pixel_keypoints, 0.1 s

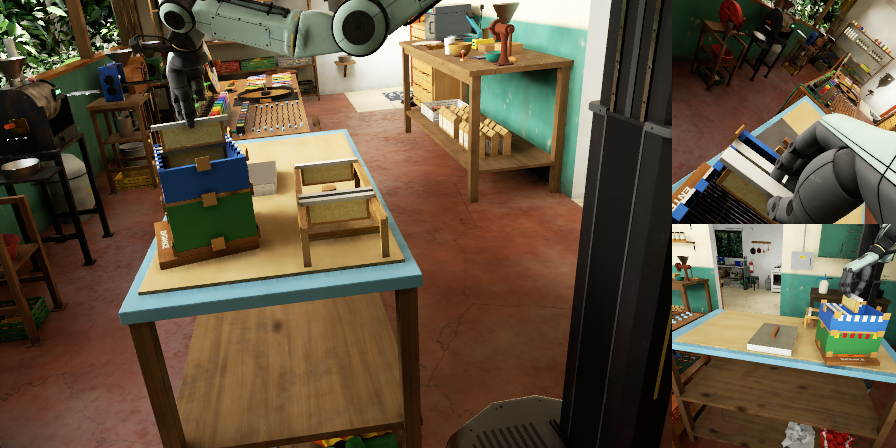R -330 -237 1215, 9 91 41, -34 -36 87, 13, tips 20 40 148, 31 72 150, 8 71 150, -14 52 67. Base. Camera 1403, -8 -91 -40

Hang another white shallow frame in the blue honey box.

R345276508356358514354355504t501516495i499492498m500491496r500500500 B500500500
